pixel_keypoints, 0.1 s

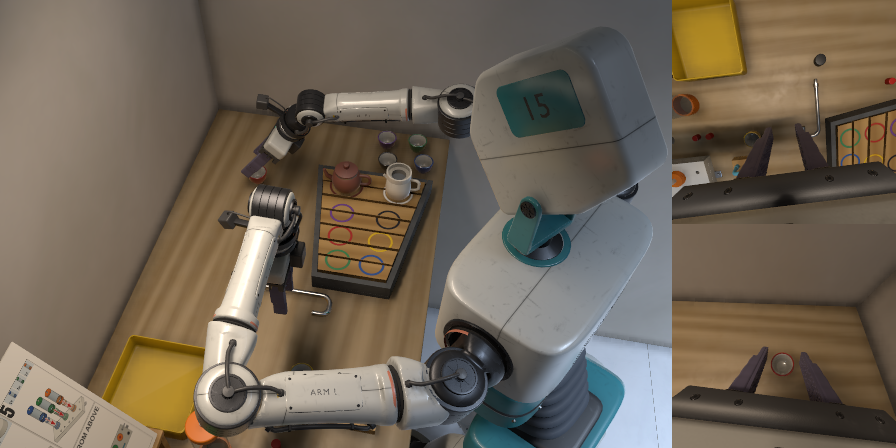R -193 -147 1528, -55 35 76, 34 -73 59, 58. L -97 135 1205, 0 63 78, 17 -77 62, 41. Base. Camera 1159, -1 -63 -78

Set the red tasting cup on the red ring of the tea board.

R443379509412430509425396509 L442550500 B500500500
